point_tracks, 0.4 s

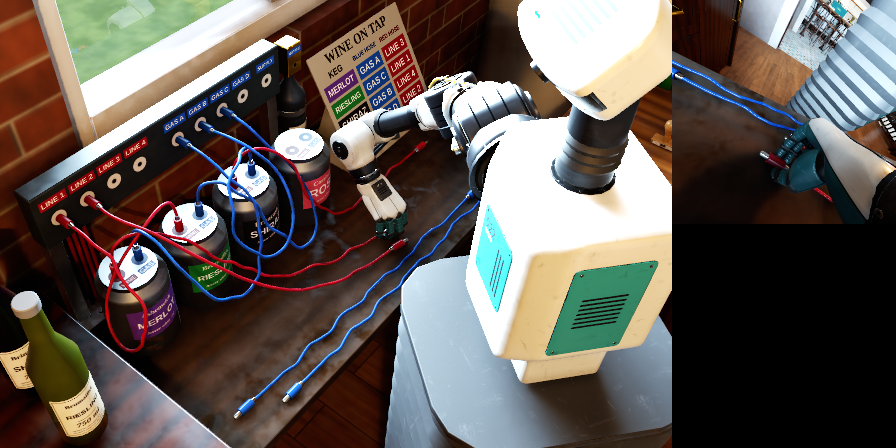R 122 6 1624, 6 65 76, 64 56 -53, 13, tips 16 31 125, 21 61 126, 4 58 125, -12 55 122, -27 54 110. Base. Camera 1187, 1 -69 -72
0: (389.6, 189.1, 1.533)
1: (384.7, 221.7, 1.633)
2: (394.8, 230.1, 1.615)
3: (0.016, 0.031, 0.125)
4: (0.021, 0.061, 0.126)
5: (0.004, 0.058, 0.125)
6: (-0.012, 0.055, 0.122)
7: (-0.027, 0.054, 0.110)
base: (0.000, 0.000, 0.000)

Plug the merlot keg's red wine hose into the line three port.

0: (390.0, 186.6, 1.529)
1: (387.1, 220.9, 1.626)
2: (393.2, 226.0, 1.615)
3: (0.018, 0.060, 0.114)
4: (0.021, 0.046, 0.121)
5: (0.004, 0.054, 0.122)
6: (-0.012, 0.053, 0.121)
7: (-0.027, 0.056, 0.109)
